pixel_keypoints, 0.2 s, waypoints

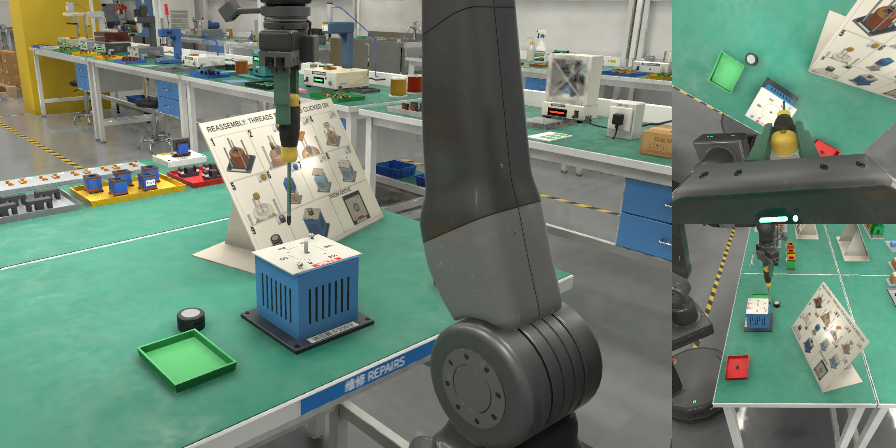R -73 -163 953, -1 94 33, 21 -32 92, 31. Base. Camera 469, 1 -95 -32

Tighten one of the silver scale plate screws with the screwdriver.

R455210502460339507453332497 B500500500
